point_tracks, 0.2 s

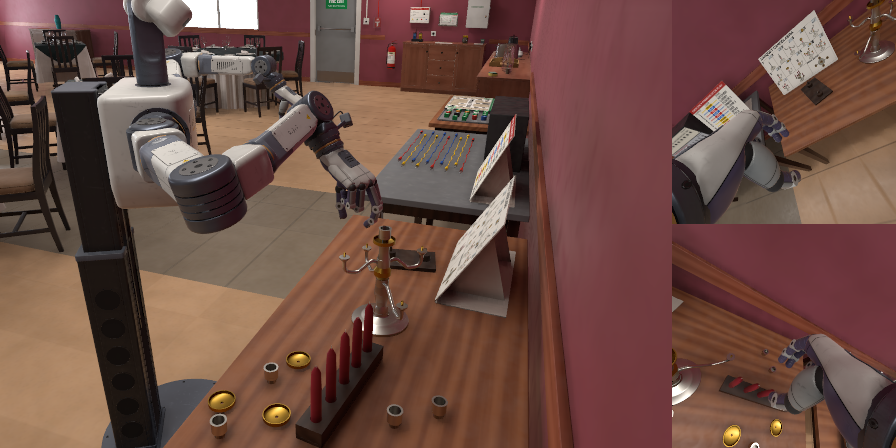R 41 -16 1037, -1 92 40, 82 24 -52, 47, tips 15 16 125, 24 78 125, 6 78 125, -10 40 66, -21 40 60. L -139 -319 1714, -1 92 40, -97 -11 21, 55, tips 15 -12 125, 24 -82 125, 6 -82 126, -10 -40 66, -21 -39 59. Base. Camera 769, 2 -92 -40
0: (357.0, 157.7, 0.989)
1: (341.6, 211.2, 1.055)
2: (369.4, 218.9, 1.020)
3: (0.015, 0.016, 0.125)
4: (0.024, 0.078, 0.125)
5: (0.006, 0.078, 0.125)
6: (-0.010, 0.040, 0.066)
7: (-0.021, 0.040, 0.060)
10: (292.7, 91.0, 1.666)
11: (282.7, 126.8, 1.722)
12: (304.1, 128.4, 1.706)
13: (0.015, -0.012, 0.125)
14: (0.024, -0.082, 0.125)
15: (0.006, -0.082, 0.126)
16: (-0.010, -0.040, 0.066)
17: (-0.021, -0.039, 0.059)
base: (0.000, 0.000, 0.000)

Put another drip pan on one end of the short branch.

0: (345.6, 163.3, 0.942)
1: (330.1, 219.0, 1.007)
2: (359.1, 227.1, 0.973)
10: (292.6, 91.0, 1.666)
11: (282.5, 126.8, 1.722)
12: (304.0, 128.3, 1.706)
17: (-0.022, -0.039, 0.059)
